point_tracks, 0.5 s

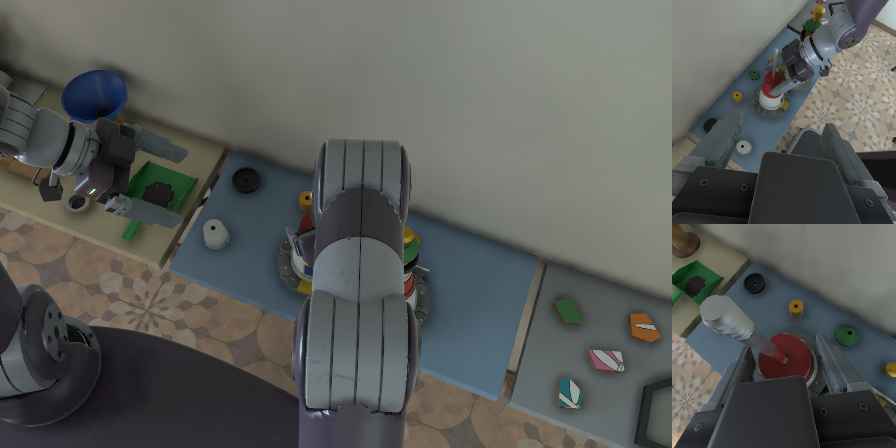R -36 3 1052, -27 -23 94, 92 -35 18, 75. L -226 -53 849, 72 29 63, 4 89 -46, 94. Base. Camera 1098, 0 -45 -89
0: (333.0, 242.7, 0.940)
1: (288.4, 234.3, 1.043)
2: (339.6, 215.1, 1.061)
10: (87.1, 154.0, 0.774)
11: (168.6, 221.6, 0.823)
12: (175.1, 150.6, 0.875)
base: (0.000, 0.000, 0.000)

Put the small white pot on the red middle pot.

0: (336.4, 245.6, 0.915)
1: (290.5, 236.6, 1.019)
2: (342.8, 216.9, 1.036)
10: (93.5, 155.9, 0.796)
11: (170.7, 221.5, 0.847)
12: (178.5, 155.7, 0.896)
